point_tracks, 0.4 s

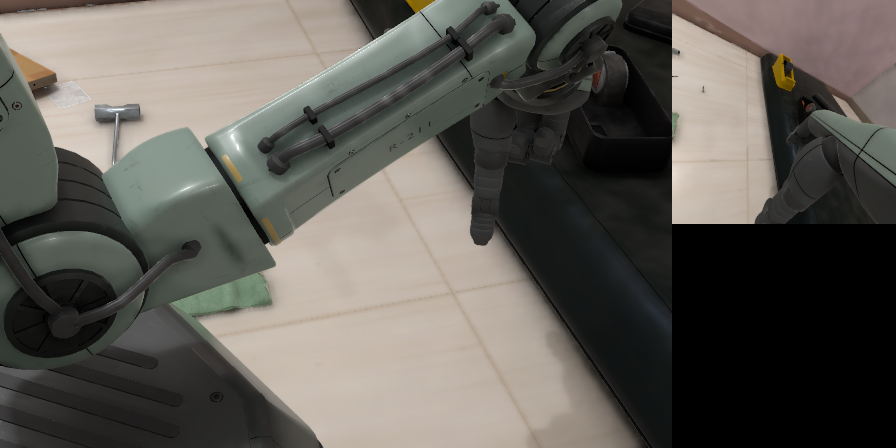R 146 -39 776, -3 78 63, 31 -59 74, 81, tips 20 -13 147, 20 121 150, 8 53 95, -14 48 82. Camera 684, 3 -78 -63
0: (517.9, 61.2, 0.701)
1: (485.9, 212.0, 0.739)
2: (504.9, 150.3, 0.814)
3: (0.020, -0.013, 0.147)
4: (0.020, 0.121, 0.150)
5: (0.008, 0.053, 0.095)
6: (-0.014, 0.048, 0.082)

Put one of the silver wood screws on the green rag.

0: (512.1, 60.7, 0.706)
1: (481.1, 207.6, 0.747)
2: (499.6, 152.0, 0.816)
3: (0.020, -0.006, 0.148)
4: (0.020, 0.114, 0.150)
5: (0.007, 0.052, 0.090)
6: (-0.014, 0.048, 0.080)
